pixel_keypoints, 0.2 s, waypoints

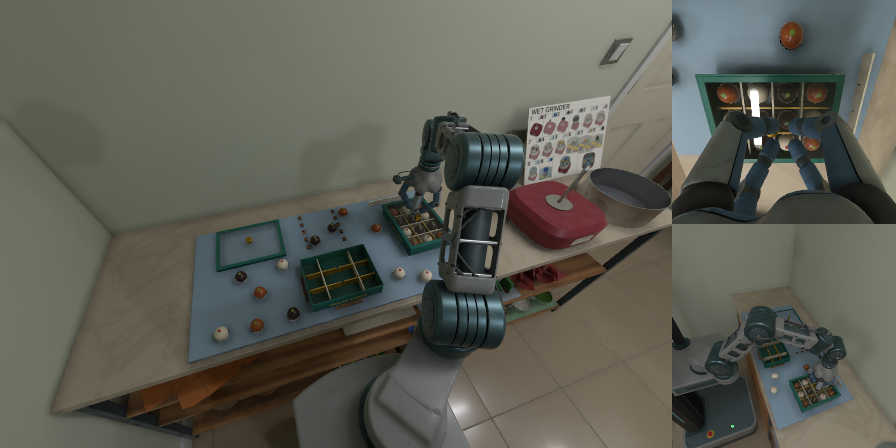R 266 -57 887, 0 68 73, 45 -65 61, 24, tips 0 -22 157, 21 0 157, 0 22 158, -21 0 157. Base. Camera 705, 0 -69 -73

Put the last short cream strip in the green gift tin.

R576416533567466527570453533t500501500i501500501m500499500r500500500 B500500500
